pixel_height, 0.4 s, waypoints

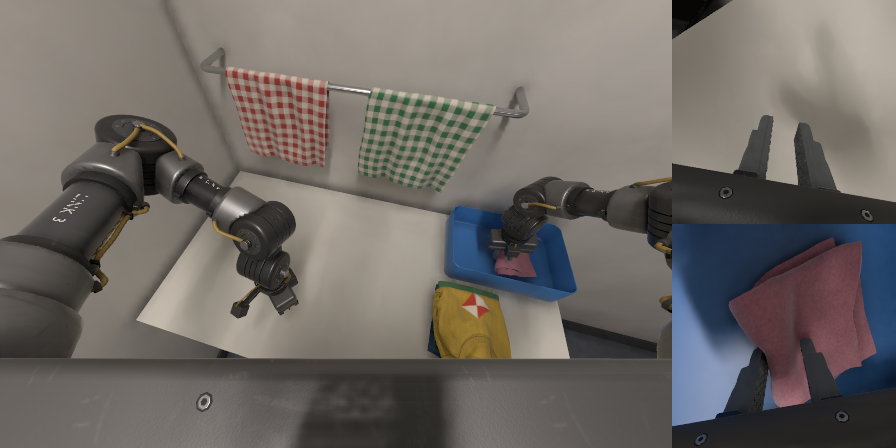R 537 720 363, 27 96 -1, 93 -26 -26, 32. L -132 626 193, 0 100 -1, -56 0 83, 22. Base. Head 0 56. Camera 758, 0 83 56, 100 0 0

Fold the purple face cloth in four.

R497254039500500500514 L283298131 B500500500
